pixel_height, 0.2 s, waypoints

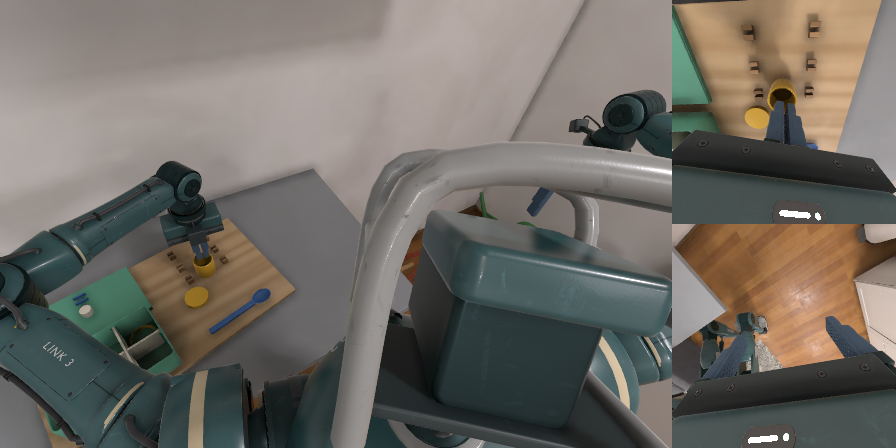R 492 449 496, 0 100 0, 97 0 24, 110. L -249 638 474, 0 100 0, 88 0 47, 4. Base. Camera 725, 6 74 67, 100 -9 0

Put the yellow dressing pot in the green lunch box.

R558205276 L199251086500500500503 B500500500
